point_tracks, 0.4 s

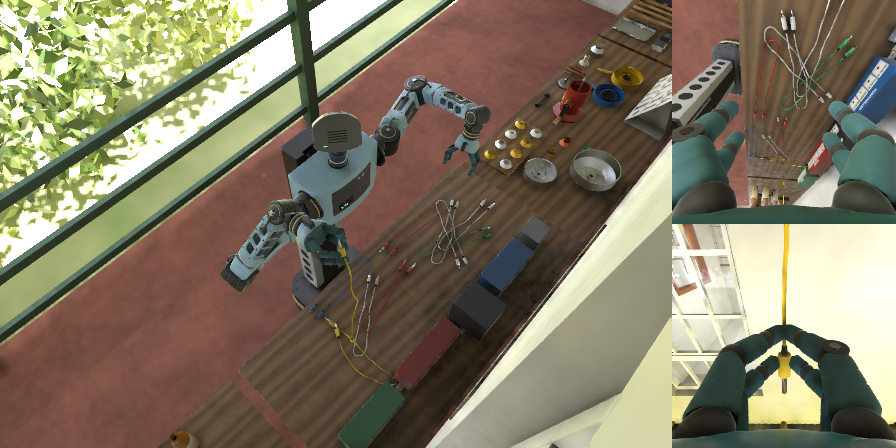R 13 75 1152, 70 49 -53, 70 -62 35, 0, tips 19 -5 131, 19 5 132, -19 12 131, -19 -12 131. L 479 -230 1840, -10 69 71, 82 46 -33, 88, tips 19 52 131, 19 -52 131, -19 -52 131, -19 52 131. Base. Camera 2594, -5 -53 -85
0: (307.5, 229.6, 1.215)
1: (337.4, 256.7, 1.148)
2: (343.2, 251.4, 1.155)
3: (0.019, -0.005, 0.131)
4: (0.019, 0.005, 0.132)
5: (-0.019, 0.012, 0.131)
6: (-0.019, -0.012, 0.131)
10: (468.0, 138.3, 1.754)
11: (471.4, 169.6, 1.822)
12: (446.1, 157.9, 1.857)
13: (0.019, 0.052, 0.131)
14: (0.019, -0.052, 0.131)
15: (-0.019, -0.052, 0.131)
16: (-0.019, 0.052, 0.131)
base: (0.000, 0.000, 0.000)

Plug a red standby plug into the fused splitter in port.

0: (279.4, 253.8, 1.207)
1: (307.6, 281.5, 1.137)
2: (313.6, 276.0, 1.144)
3: (0.019, 0.018, 0.118)
4: (0.019, -0.028, 0.109)
5: (-0.019, -0.019, 0.112)
6: (-0.019, 0.019, 0.112)
10: (467.9, 138.3, 1.754)
11: (471.3, 169.6, 1.822)
12: (445.9, 157.8, 1.857)
